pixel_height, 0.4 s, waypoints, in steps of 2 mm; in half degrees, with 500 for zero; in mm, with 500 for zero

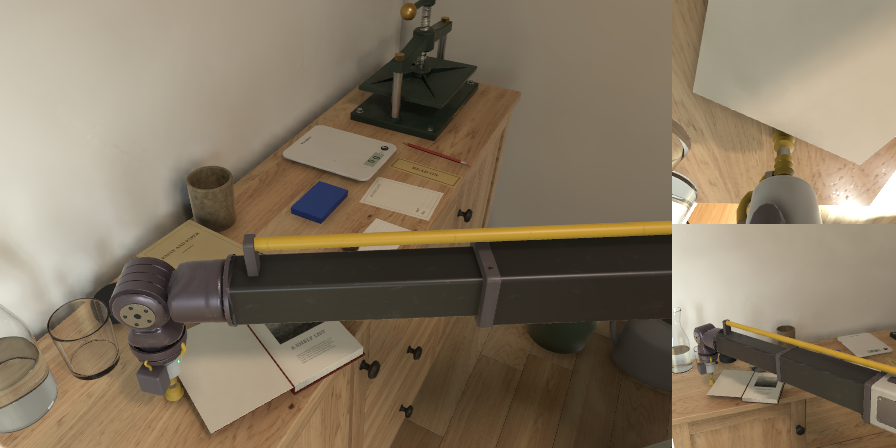R -219 654 459, 0 100 0, 97 0 -23, 40. Camera 1465, 0 61 79, 100 0 0

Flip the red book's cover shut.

R178376419
